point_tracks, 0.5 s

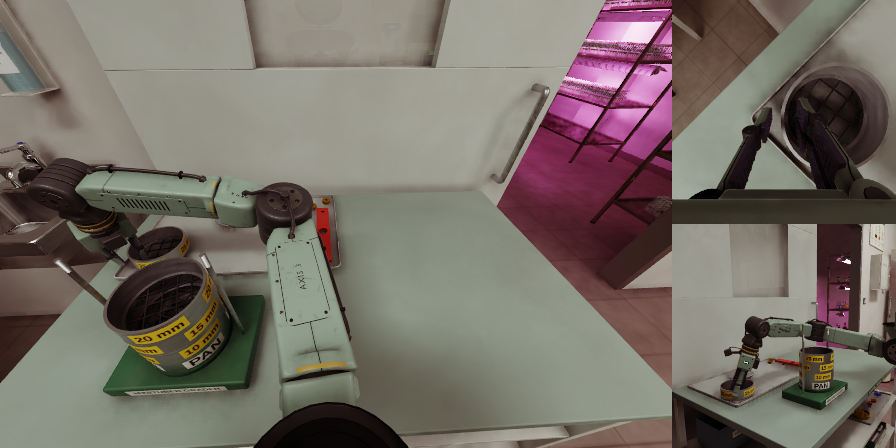R -512 76 590, -26 57 78, 66 -48 58, 30. Base. Head -3 40. Camera 488, 0 -77 -64
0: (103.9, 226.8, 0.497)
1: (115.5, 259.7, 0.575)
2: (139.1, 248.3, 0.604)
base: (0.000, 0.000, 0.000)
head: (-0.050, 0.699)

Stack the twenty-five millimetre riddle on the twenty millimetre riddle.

0: (105.5, 228.7, 0.500)
1: (124.2, 257.6, 0.588)
2: (133.5, 253.0, 0.599)
head: (-0.052, 0.698)
